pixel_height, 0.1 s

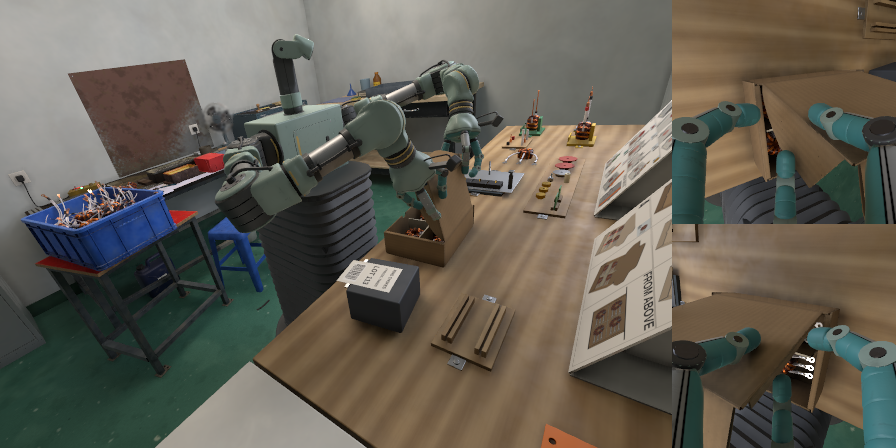R 166 317 648, 44 86 27, -78 51 -36, 47, tips 0 -31 147, 27 16 146, -29 15 147. L 291 316 815, -13 86 -50, -12 -51 -85, 48, tips 0 32 147, 27 -16 146, -30 -15 147. Base. Camera 472, -7 46 89, 99 16 0

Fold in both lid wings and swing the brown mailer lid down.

R431203156500500500499i500500500m499498500 L461171155500500500499t500500500i500501500m501502500 B500500500
